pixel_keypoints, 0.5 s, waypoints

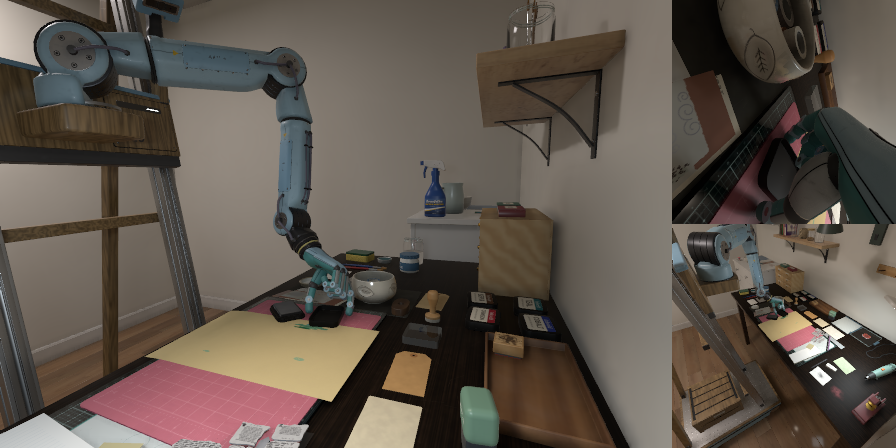R -15 190 762, -9 91 -41, 98 0 -21, 50, tips 14 2 124, 15 91 125, 6 44 74, -10 40 66, -22 39 60. Camera 307, -3 -99 -13

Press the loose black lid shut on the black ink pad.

R497549500483623496503625503t500509500i500489500m500500499r500500498l501500499
